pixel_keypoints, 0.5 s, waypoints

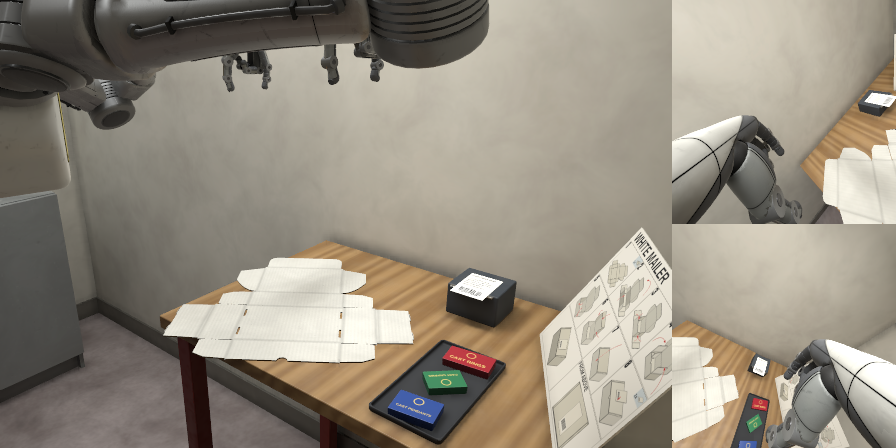R 27 -228 823, -1 94 34, 78 -20 59, 46, tips 12 8 133, 16 94 135, 6 47 80, -11 43 71. L -203 -323 1263, 1 94 35, -81 21 -55, 45, tips 12 -9 133, 17 -93 135, 6 -47 80, -11 -44 71. Base. Camera 618, 1 -94 -34

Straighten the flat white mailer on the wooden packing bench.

R518148500500275502531273499t500500500i500499499m500500500r500500500 L408209500400293502422290499t500500500i500500500m500500499r500500500 B538409599
